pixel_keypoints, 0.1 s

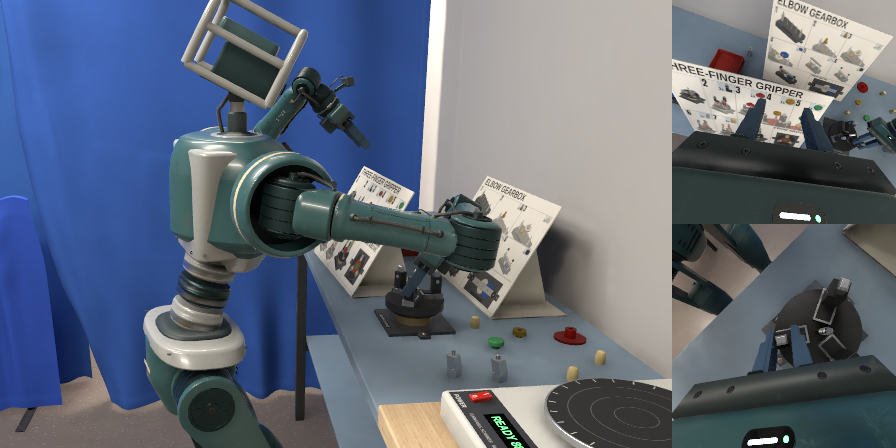R 160 140 1508, -49 79 37, 35 -21 91, 19. L 67 -208 1775, 67 66 34, 26 22 -94, 50. Base. Camera 580, 3 -97 -23

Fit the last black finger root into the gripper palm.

R602534500571600506573595495 L494327500 B500500500
